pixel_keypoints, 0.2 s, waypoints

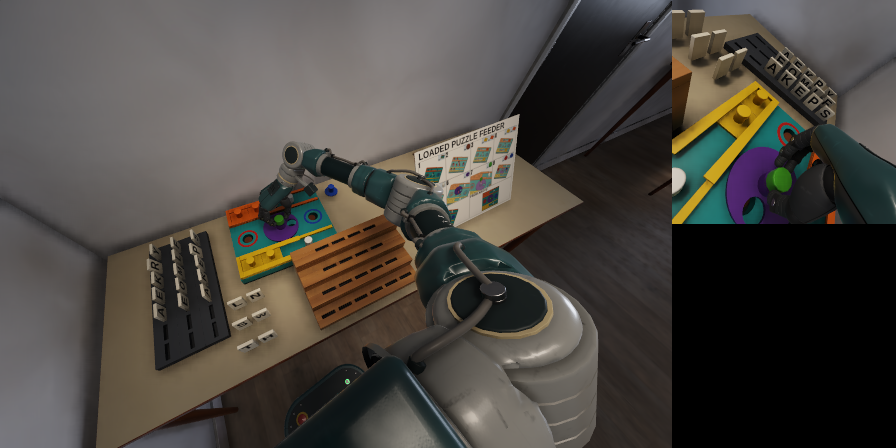R -179 -18 764, 0 57 82, -87 40 -28, 28, tips 15 26 124, 24 68 125, 6 69 125, -10 40 66, -21 39 59. Base. Head -34 54. Camera 693, 0 -58 -82

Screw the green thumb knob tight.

R435452501449488497437493504t501504499i500498500m500498500r500501500l499500500 B500500500 E500500
